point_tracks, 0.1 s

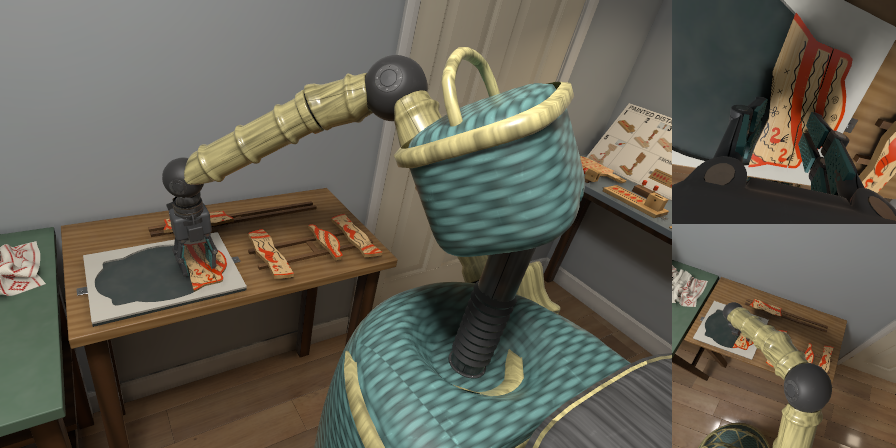R -339 90 1106, -5 82 57, 87 -24 43, 54. Base. Camera 1516, 12 -84 -53
0: (189.5, 219.5, 1.038)
1: (180.3, 264.3, 1.090)
2: (210.9, 256.0, 1.122)
base: (0.000, 0.000, 0.000)

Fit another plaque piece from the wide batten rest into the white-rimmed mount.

0: (189.8, 214.3, 1.031)
1: (180.6, 259.7, 1.084)
2: (211.4, 251.4, 1.115)
